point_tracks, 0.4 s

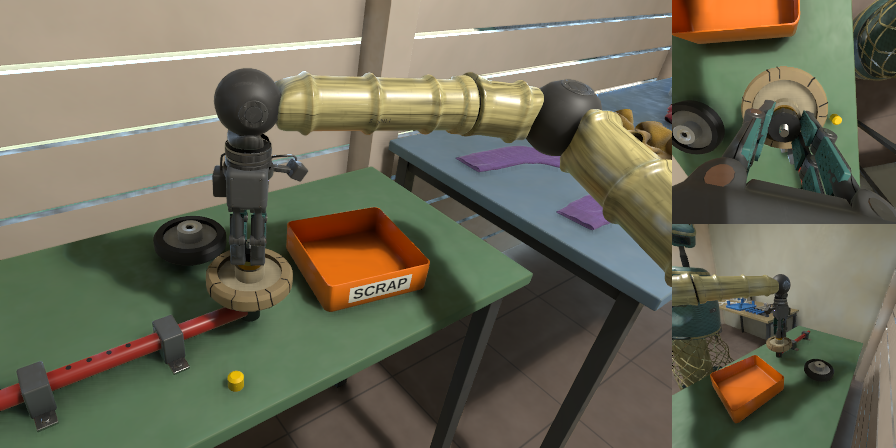R -136 33 787, -9 83 55, 7 56 -83, 34. Camera 628, 9 -83 -54
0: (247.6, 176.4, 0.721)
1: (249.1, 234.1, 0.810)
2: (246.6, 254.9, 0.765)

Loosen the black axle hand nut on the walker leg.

0: (247.9, 175.9, 0.721)
1: (252.6, 231.8, 0.815)
2: (242.9, 257.2, 0.758)
